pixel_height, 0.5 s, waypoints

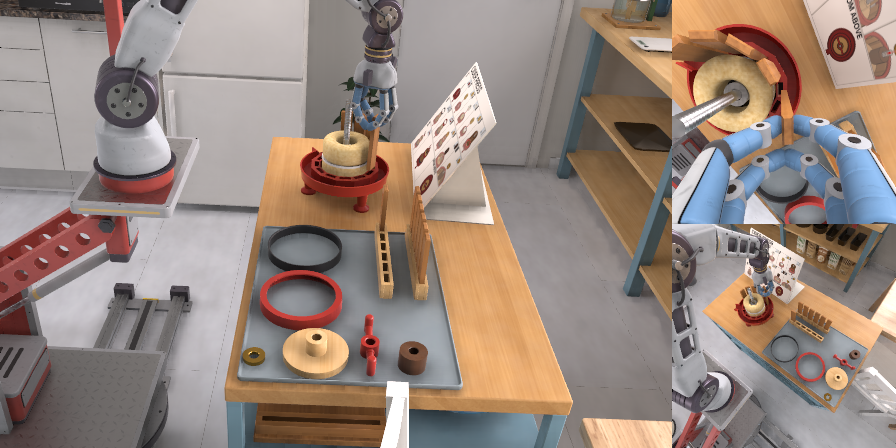R 117 632 1476, -1 100 0, 88 0 -48, 3, tips 18 -6 145, 18 13 146, -18 5 145, -18 -4 145. Base. Camera 859, 3 53 85, 100 -5 0

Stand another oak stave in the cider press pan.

R371120223501501499497t500530479i500455467m500460467r500539468 B500501500
